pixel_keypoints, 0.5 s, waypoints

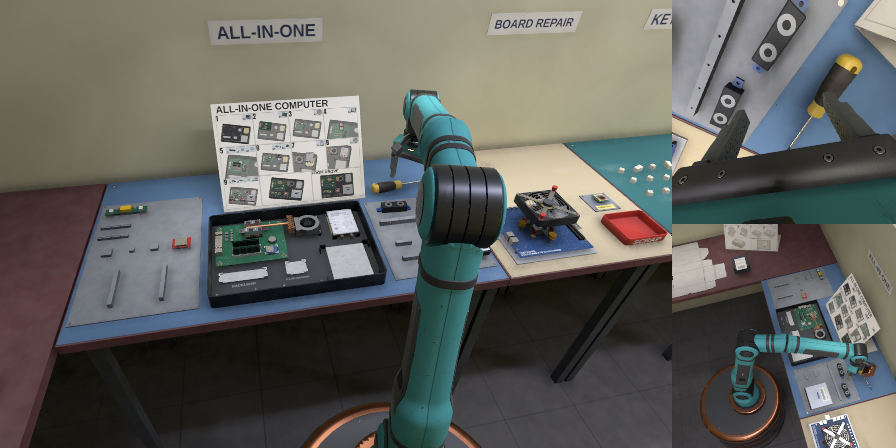R 214 -135 1257, -4 76 65, -87 -35 36, 89. Camera 786, 3 -76 -65

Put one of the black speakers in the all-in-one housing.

R607394481616446506581451460
